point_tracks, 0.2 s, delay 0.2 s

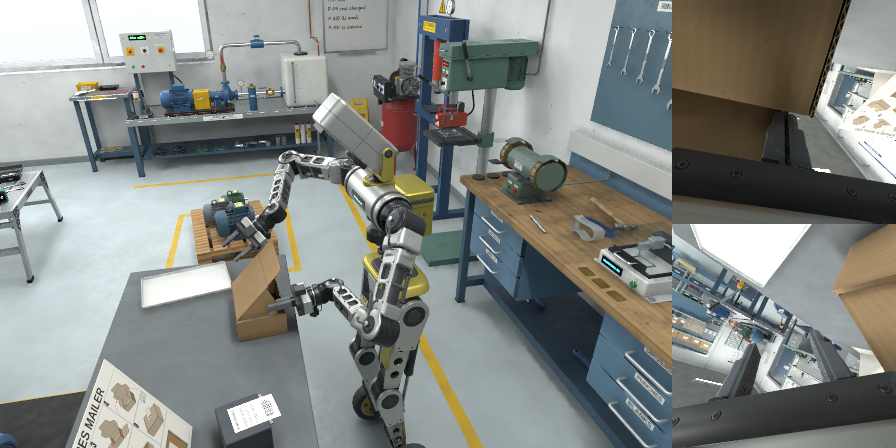R -368 96 1653, -74 65 -15, 67 72 -18, 58. L -202 258 1478, -96 22 -19, 27 43 -86, 2. Base. Camera 1007, -3 -89 -46
0: (256.3, 228.0, 1.671)
1: (223.1, 242.2, 1.660)
2: (237.1, 258.5, 1.646)
10: (307.8, 295.8, 1.501)
11: (271.3, 307.4, 1.469)
12: (270.2, 303.3, 1.488)
base: (0.000, 0.000, 0.000)

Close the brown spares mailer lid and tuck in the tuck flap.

0: (253.6, 221.4, 1.596)
1: (222.4, 242.2, 1.592)
2: (240.8, 256.4, 1.596)
10: (307.7, 295.9, 1.501)
11: (271.2, 307.4, 1.470)
12: (270.2, 303.6, 1.487)
